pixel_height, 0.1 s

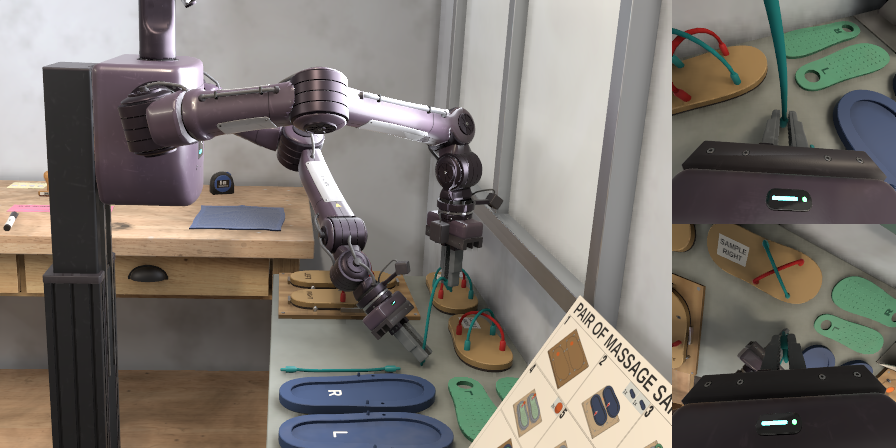R 234 489 1436, 0 100 0, 52 0 -86, 10. L 188 629 1406, 68 65 -33, -44 0 -90, 11. Base. Camera 657, 1 26 96, 100 -4 0

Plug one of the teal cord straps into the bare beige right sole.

R449277169500500500490 L421352028500500500489 B500500500
